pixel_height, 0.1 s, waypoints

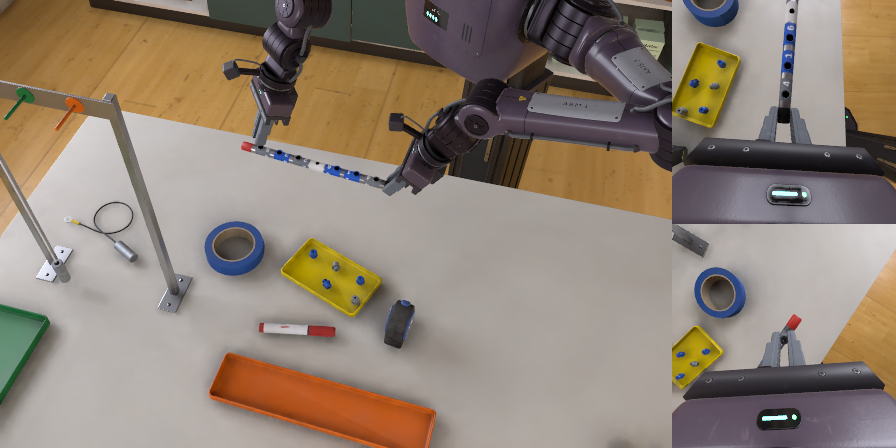R -150 941 967, -30 95 -10, -32 -1 95, 10. L 104 977 872, -47 86 18, 35 -1 94, 17. Base. Camera 1086, 0 78 62, 100 0 0

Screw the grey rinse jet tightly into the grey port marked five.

R259135142500495500490 L391183108501499500483 B500500500
